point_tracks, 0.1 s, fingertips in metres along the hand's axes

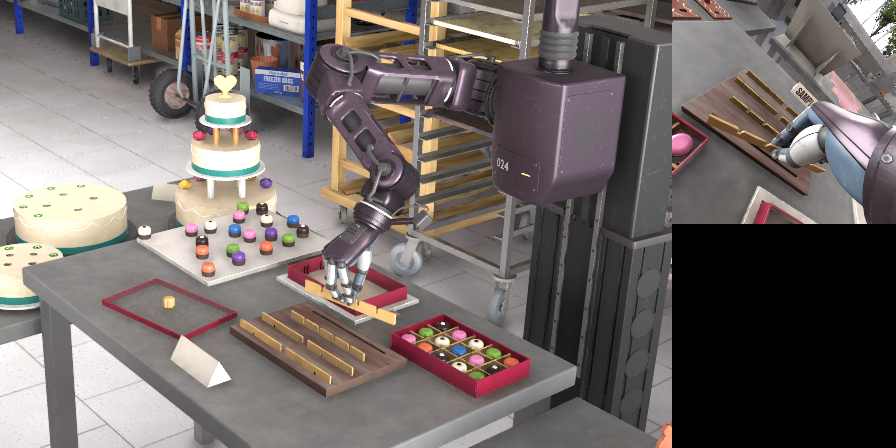R 20 114 1764, -3 93 37, -78 21 -59, 0, tips 11 31 105, 20 42 105, 6 45 105, -8 34 54, -18 33 49. Base. Camera 828, 3 -93 -37
0: (350.2, 224.7, 1.720)
1: (352.7, 293.9, 1.770)
2: (342.7, 297.0, 1.758)
3 thumb: (0.011, 0.031, 0.105)
4 index: (0.020, 0.042, 0.105)
5 middle: (0.006, 0.045, 0.105)
6 ring: (-0.008, 0.034, 0.054)
7 little: (-0.018, 0.033, 0.049)
base: (0.000, 0.000, 0.000)

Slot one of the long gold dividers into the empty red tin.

0: (351.6, 212.3, 1.765)
1: (354.3, 280.5, 1.813)
2: (344.1, 283.2, 1.802)
3 thumb: (0.012, 0.034, 0.104)
4 index: (0.020, 0.044, 0.105)
5 middle: (0.005, 0.044, 0.105)
6 ring: (-0.008, 0.034, 0.053)
